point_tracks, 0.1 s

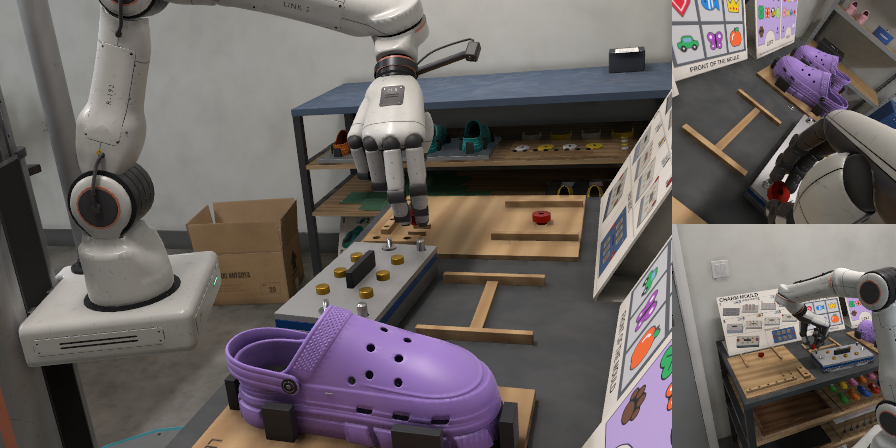R 116 -22 1062, 14 94 31, -25 34 -91, 19, tips 22 48 176, 34 89 177, 9 87 177, -14 60 79, -31 59 72. Base. Camera 1224, -11 -94 -31
0: (405.3, 127.2, 1.025)
1: (416.1, 203.6, 1.080)
2: (412.1, 212.0, 1.045)
3: (0.022, 0.048, 0.176)
4: (0.034, 0.089, 0.177)
5: (0.009, 0.087, 0.177)
6: (-0.014, 0.060, 0.079)
7: (-0.031, 0.059, 0.072)
base: (0.000, 0.000, 0.000)

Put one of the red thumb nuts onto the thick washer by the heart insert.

0: (386.0, 131.9, 1.021)
1: (396.9, 210.0, 1.069)
2: (391.0, 215.3, 1.049)
3: (0.023, 0.071, 0.168)
4: (0.031, 0.076, 0.173)
5: (0.008, 0.075, 0.172)
6: (-0.015, 0.061, 0.079)
7: (-0.030, 0.059, 0.073)
